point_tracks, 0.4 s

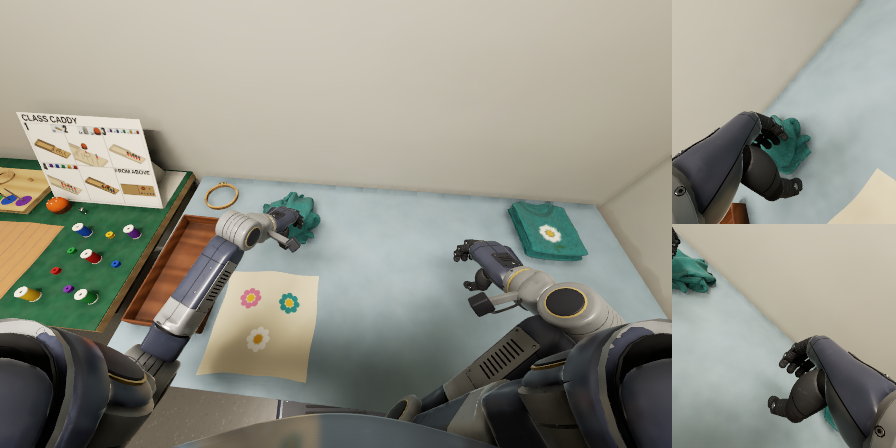R 286 103 552, -1 42 91, -8 -91 41, 44, tips 15 17 124, 21 76 125, 4 76 125, -13 76 122, -28 78 109. L -129 32 725, 3 51 86, -40 79 -46, 60, tips 15 -9 124, 21 -84 126, 4 -85 125, -13 -85 122, -28 -87 110. Base. Head 0 55. Camera 734, 0 -57 -82
0: (495.8, 252.8, 0.443)
1: (467.7, 283.9, 0.538)
2: (459.2, 255.6, 0.565)
3: (0.015, 0.017, 0.124)
4: (0.021, 0.076, 0.125)
5: (0.004, 0.076, 0.125)
6: (-0.013, 0.076, 0.122)
7: (-0.028, 0.078, 0.109)
10: (282.3, 211.6, 0.621)
11: (284.2, 245.5, 0.706)
12: (297.4, 223.2, 0.743)
13: (0.015, -0.009, 0.124)
14: (0.021, -0.084, 0.126)
15: (0.004, -0.085, 0.125)
16: (-0.013, -0.085, 0.122)
17: (-0.028, -0.087, 0.110)
base: (0.000, 0.000, 0.000)
head: (0.001, 0.960)

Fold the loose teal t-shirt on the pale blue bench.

0: (495.7, 252.8, 0.442)
1: (467.6, 283.9, 0.538)
2: (459.1, 255.6, 0.565)
4: (0.021, 0.077, 0.125)
6: (-0.013, 0.077, 0.122)
7: (-0.028, 0.079, 0.109)
10: (276.7, 200.2, 0.622)
11: (277.8, 234.4, 0.709)
12: (295.9, 214.8, 0.741)
